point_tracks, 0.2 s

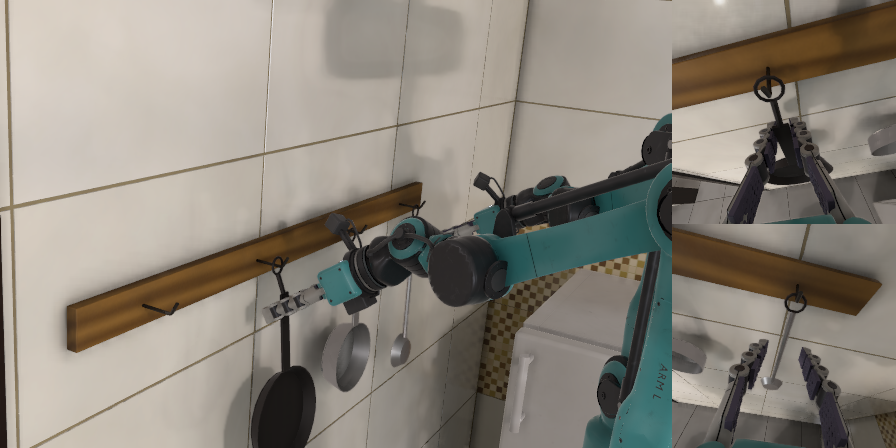R 193 33 1637, -79 31 53, 50 -19 85, 48. L -83 127 1242, -76 38 53, 50 -19 85, 18. Camera 1949, 8 -96 -26
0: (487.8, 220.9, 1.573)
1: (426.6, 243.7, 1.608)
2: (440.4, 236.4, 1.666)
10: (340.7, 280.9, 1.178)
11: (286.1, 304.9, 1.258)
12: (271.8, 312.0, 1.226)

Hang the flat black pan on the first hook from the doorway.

0: (488.2, 220.8, 1.573)
1: (426.9, 243.6, 1.608)
2: (440.8, 236.3, 1.666)
10: (351.0, 272.7, 1.166)
11: (293.0, 300.9, 1.238)
12: (285.5, 304.7, 1.221)
